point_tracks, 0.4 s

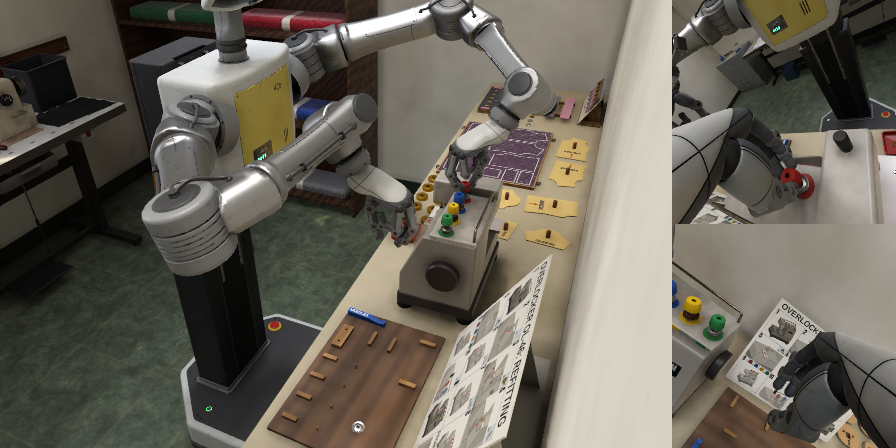R 102 20 1053, 4 83 55, 90 21 -38, 24, tips 15 31 134, 26 71 136, 6 71 135, -11 43 71. L 289 -94 1244, 4 84 55, 97 -16 17, 13, tips 16 -35 133, 26 -64 135, 7 -64 135, -11 -46 60. Base. Camera 894, -4 -83 -55
0: (389.7, 177.9, 0.987)
1: (377.9, 231.1, 1.062)
2: (399.9, 236.1, 1.045)
3: (0.015, 0.031, 0.134)
4: (0.026, 0.071, 0.136)
5: (0.006, 0.071, 0.135)
6: (-0.011, 0.043, 0.071)
10: (469.6, 131.0, 1.178)
11: (471.6, 179.8, 1.246)
12: (457.7, 182.0, 1.241)
13: (0.016, -0.035, 0.133)
14: (0.026, -0.064, 0.135)
15: (0.007, -0.064, 0.135)
16: (-0.011, -0.046, 0.060)
base: (0.000, 0.000, 0.000)

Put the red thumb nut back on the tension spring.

0: (389.6, 177.8, 0.987)
1: (377.9, 231.1, 1.062)
2: (399.7, 236.1, 1.045)
3: (0.015, 0.030, 0.134)
4: (0.026, 0.071, 0.135)
10: (469.5, 131.5, 1.178)
11: (468.7, 182.3, 1.239)
12: (460.5, 180.0, 1.249)
13: (0.010, -0.051, 0.128)
14: (0.024, -0.057, 0.132)
15: (0.007, -0.055, 0.131)
16: (-0.012, -0.046, 0.060)
